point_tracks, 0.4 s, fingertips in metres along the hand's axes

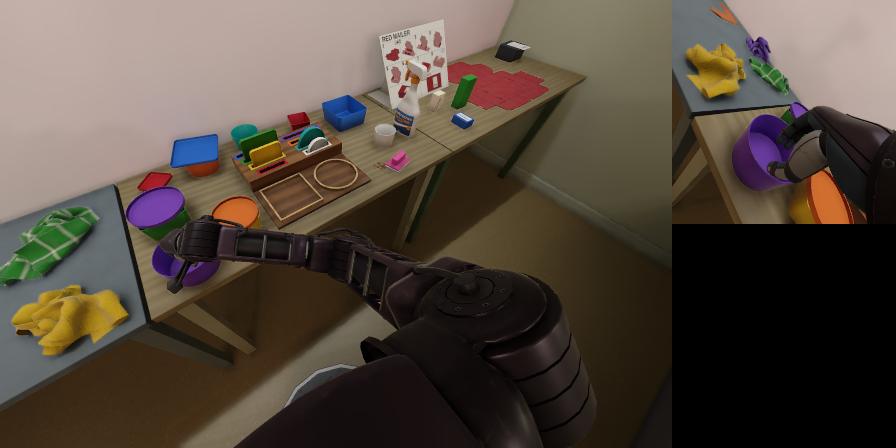R -345 81 565, -18 51 84, -87 -48 10, 26, tips 13 20 104, 18 58 106, 3 59 105, -10 59 103, -24 61 92. Base. Head -36 53. Camera 628, 0 -60 -80
0: (164.6, 233.6, 0.464)
1: (193.6, 263.1, 0.562)
2: (177.5, 253.3, 0.567)
3 thumb: (0.013, 0.020, 0.104)
4 index: (0.018, 0.058, 0.106)
5 middle: (0.003, 0.059, 0.105)
6 ring: (-0.010, 0.059, 0.103)
7 little: (-0.024, 0.061, 0.092)
base: (0.000, 0.000, 0.000)
head: (-0.627, 0.928)

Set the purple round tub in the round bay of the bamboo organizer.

0: (172.0, 241.4, 0.487)
1: (198.6, 268.4, 0.586)
2: (183.1, 259.0, 0.590)
3 thumb: (0.012, 0.020, 0.105)
7 little: (-0.023, 0.060, 0.092)
